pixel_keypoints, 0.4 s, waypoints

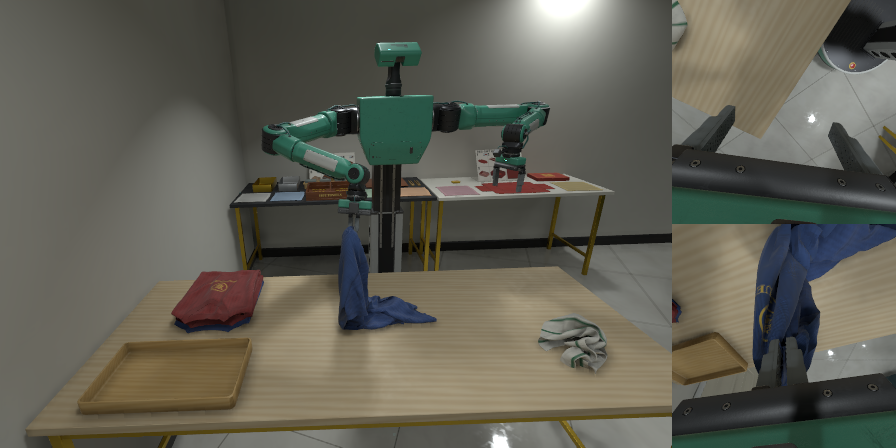R 58 40 1225, -8 100 5, 98 8 -17, 7. L 694 -155 1453, 3 94 35, -37 -31 88, 110. Base. Camera 797, -3 -94 -35

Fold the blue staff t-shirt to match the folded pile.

R501492516495543515500543516 L672398500 B500500500
